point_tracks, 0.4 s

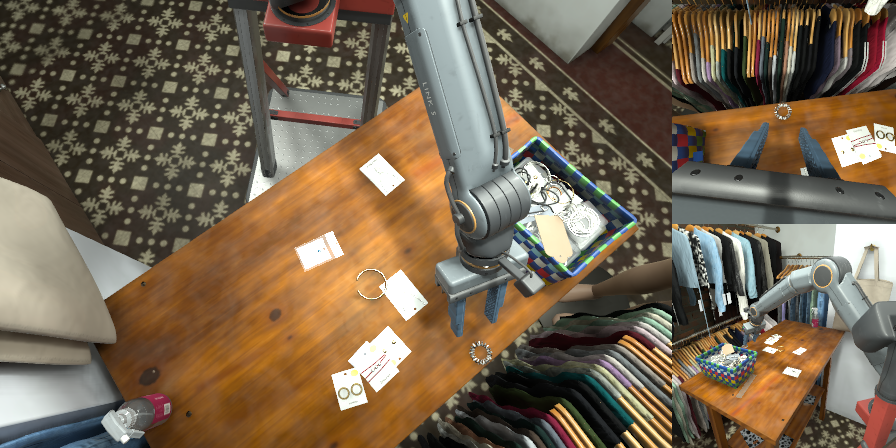R 243 171 691, 17 72 67, -94 33 -12, 56. Camera 768, 0 -31 -95
0: (478.4, 277.1, 0.610)
1: (492.1, 312.3, 0.696)
2: (453.5, 327.7, 0.686)

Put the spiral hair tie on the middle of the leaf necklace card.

0: (493.0, 309.9, 0.613)
1: (505.5, 342.5, 0.696)
2: (466.4, 357.2, 0.688)
